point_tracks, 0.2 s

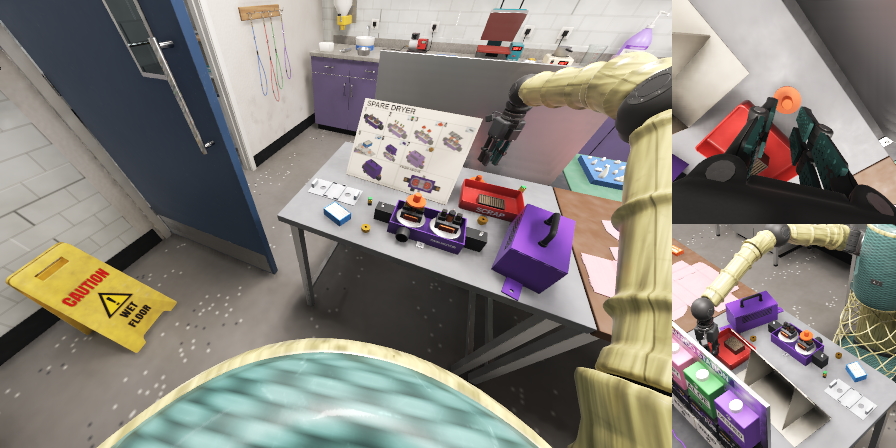R 585 -251 856, 0 69 72, 99 -8 8, 28. Base. Camera 1362, 0 -69 -73
0: (505.7, 125.9, 0.769)
1: (482.3, 157.8, 0.854)
2: (494.2, 157.1, 0.857)
base: (0.000, 0.000, 0.000)

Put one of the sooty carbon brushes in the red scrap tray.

0: (508.8, 117.1, 0.725)
1: (484.4, 152.1, 0.808)
2: (495.9, 150.6, 0.815)
